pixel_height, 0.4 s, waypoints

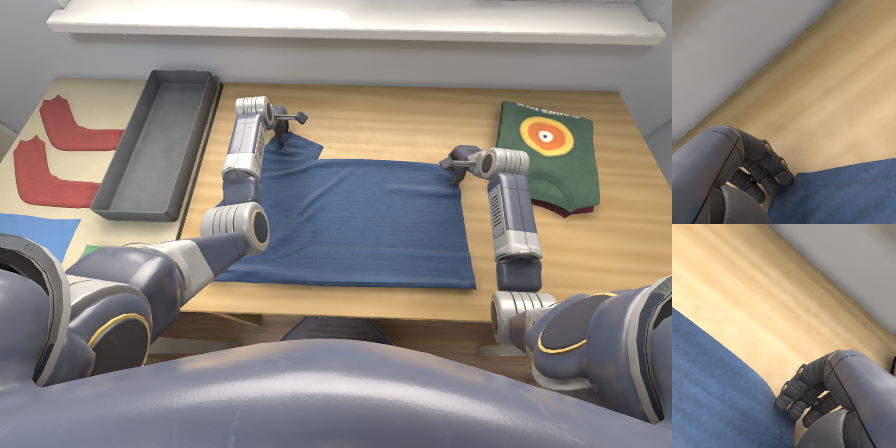R 335 675 463, 0 100 2, 5 -2 100, 38, tips 15 20 124, 21 73 125, 4 73 125, -13 73 122, -28 75 109. L -165 676 606, 0 100 2, -5 2 -100, 38, tips 15 -20 124, 21 -74 126, 4 -73 125, -13 -73 122, -28 -75 110. Base. Head 3 66. Camera 691, 0 91 41, 100 0 0

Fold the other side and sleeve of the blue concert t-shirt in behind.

R450174013500500500465t502525494i500489498m500493499r500493500l500493500 L282137011499500500464t502473494i499514497m500508499r500506500l500506500 B500500500
